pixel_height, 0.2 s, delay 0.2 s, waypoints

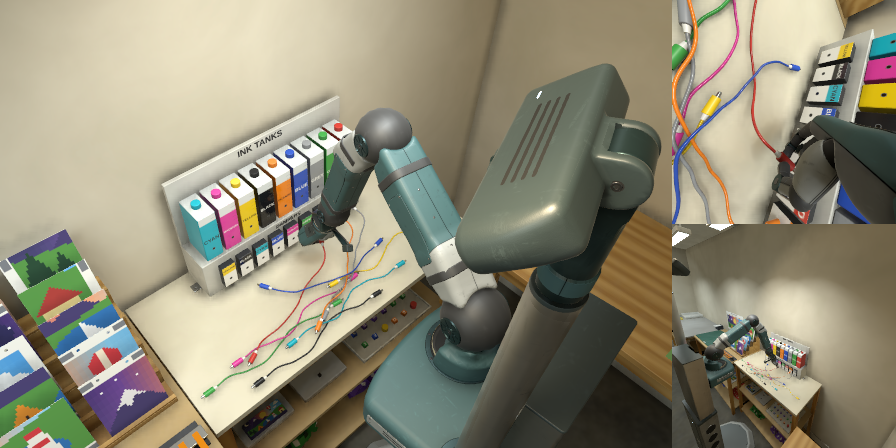R -28 1123 978, 34 76 54, -91 42 -1, 0, tips 16 39 105, 19 60 107, 6 45 62. Base. Camera 1197, 0 74 68, 100 -1 0

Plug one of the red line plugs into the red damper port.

R328233072492477480500t505522484i504478483m500499501 B500500500
